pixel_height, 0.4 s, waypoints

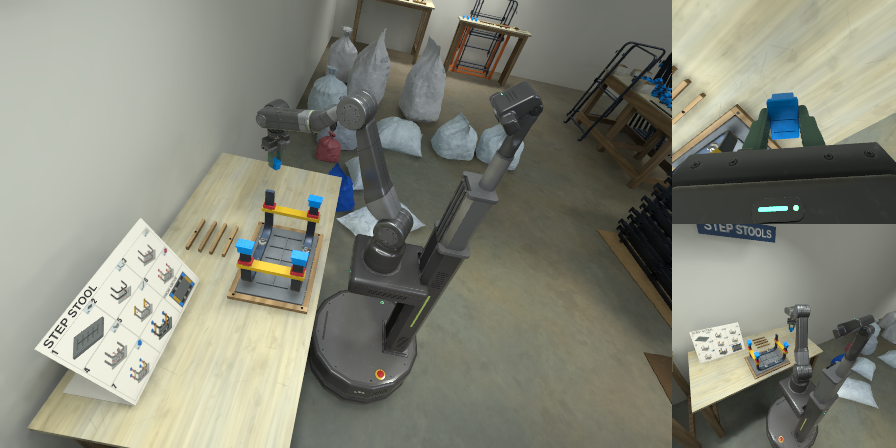R -123 826 1205, 0 100 0, 63 0 78, 33. Base. Camera 1047, 11 68 72, 99 -16 0

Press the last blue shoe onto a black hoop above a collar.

R267165299500449500468 B500500500
